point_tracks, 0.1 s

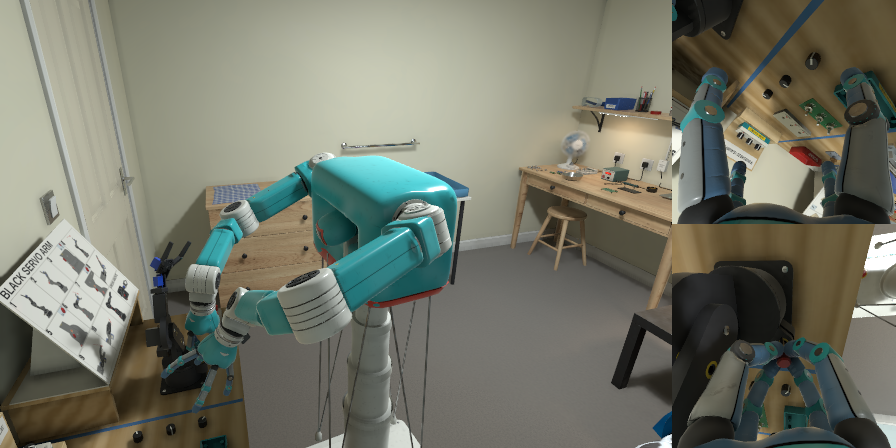R -350 330 1038, -14 92 37, 87 29 -40, 8, tips 0 -10 122, 9 0 123, 0 12 122, -12 0 122. L -309 354 885, -55 82 16, 79 44 43, 126, tips 0 73 123, 73 0 123, 0 -73 123, -73 0 123. Base. Camera 1595, 0 -93 -38
0: (201.8, 310.5, 0.993)
1: (197.3, 346.5, 1.043)
2: (205.2, 351.1, 1.032)
3: (0.000, -0.010, 0.122)
4: (0.009, 0.000, 0.123)
5: (0.000, 0.012, 0.122)
6: (-0.012, 0.000, 0.122)
10: (223.7, 339.7, 0.867)
11: (226.2, 390.0, 0.917)
12: (164.9, 372.3, 0.854)
13: (0.000, 0.073, 0.123)
14: (0.073, 0.000, 0.123)
15: (0.000, -0.073, 0.123)
16: (-0.073, 0.000, 0.123)
base: (0.000, 0.000, 0.000)

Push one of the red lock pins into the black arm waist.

0: (201.8, 311.4, 0.993)
1: (198.5, 348.0, 1.042)
2: (204.2, 351.2, 1.034)
3: (-0.001, -0.002, 0.118)
4: (-0.007, 0.005, 0.114)
5: (-0.004, -0.009, 0.109)
6: (0.007, 0.004, 0.111)
10: (223.5, 339.8, 0.867)
11: (226.1, 390.1, 0.917)
12: (164.8, 372.5, 0.854)
14: (0.073, 0.000, 0.124)
